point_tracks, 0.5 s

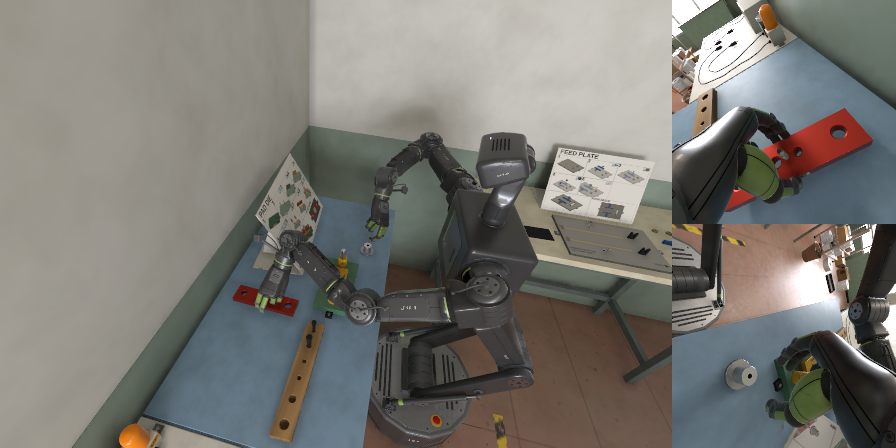R 134 31 1190, -47 65 59, 25 74 -62, 46, tips 15 16 124, 24 77 125, 7 78 125, -10 40 66, -22 39 59. L -230 244 1010, -27 69 68, 27 -62 74, 50, tips 15 -15 124, 24 -80 125, 6 -80 125, -10 -40 61, -21 -40 55. Base. Camera 1758, 6 -75 -66
0: (387.5, 209.8, 1.119)
1: (366.9, 224.6, 1.211)
2: (372.4, 237.5, 1.170)
3: (0.015, 0.016, 0.124)
4: (0.024, 0.077, 0.125)
5: (0.007, 0.078, 0.125)
6: (-0.010, 0.040, 0.066)
7: (-0.022, 0.039, 0.059)
10: (269.5, 276.6, 0.929)
11: (269.5, 289.1, 1.036)
12: (260.1, 306.2, 0.984)
13: (0.015, -0.015, 0.124)
14: (0.024, -0.080, 0.125)
15: (0.006, -0.080, 0.125)
16: (-0.010, -0.040, 0.061)
17: (-0.021, -0.040, 0.055)
base: (0.000, 0.000, 0.000)

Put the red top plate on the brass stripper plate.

0: (387.7, 209.8, 1.119)
1: (367.1, 224.6, 1.210)
2: (372.6, 237.6, 1.169)
6: (-0.010, 0.040, 0.065)
7: (-0.021, 0.039, 0.059)
10: (272.1, 255.5, 0.871)
11: (275.4, 271.6, 0.977)
12: (262.4, 282.6, 0.942)
13: (0.017, -0.046, 0.117)
14: (0.023, -0.064, 0.123)
15: (0.005, -0.064, 0.121)
16: (-0.010, -0.041, 0.058)
17: (-0.021, -0.040, 0.052)
